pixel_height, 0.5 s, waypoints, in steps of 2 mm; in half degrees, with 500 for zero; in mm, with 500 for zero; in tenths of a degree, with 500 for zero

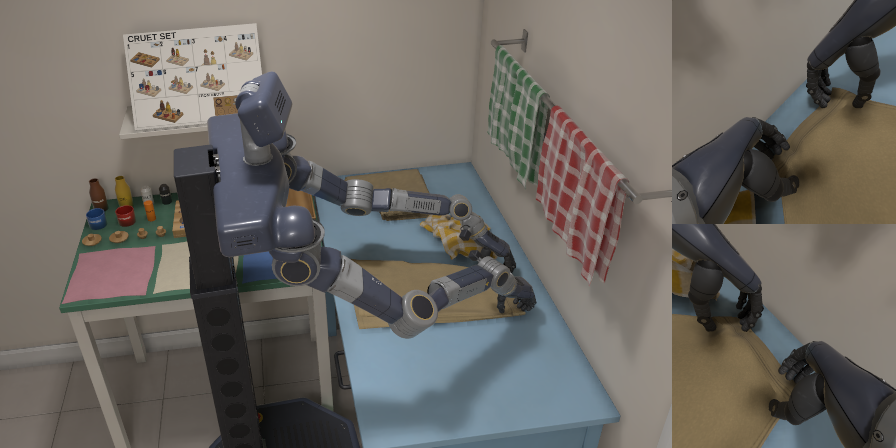R 435 1318 1476, -3 99 14, 87 -4 49, 39, tips 14 18 125, 21 73 126, 4 71 126, -12 72 122, -27 75 109. L 418 1318 1614, 0 99 -15, -97 4 25, 40, tips 14 -18 124, 21 -73 125, 4 -74 125, -12 -73 121, -28 -72 109. Base. Camera 2117, -3 57 82, 100 4 0

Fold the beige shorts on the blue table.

R507305398499499499480t501509499i500488499m500489499r500490500l500491500 L491275398500500501483t500491500i500510500m500506500r500509500l500510500 B500500500
